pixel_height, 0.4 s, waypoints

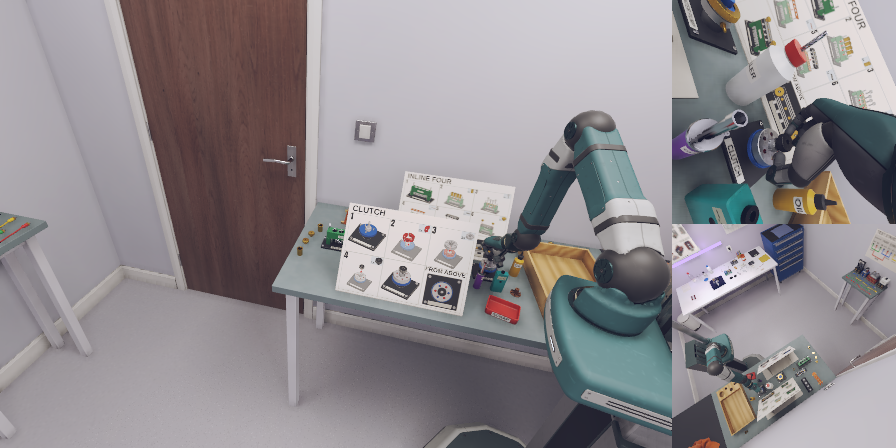R 615 794 1006, 23 96 14, -27 -7 96, 18, tips 16 24 106, 17 70 108, 6 44 74. Base. Camera 859, 3 55 83, 100 -6 0

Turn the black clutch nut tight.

R490259065500500500492t501505500i501492498m500500500 B500500500
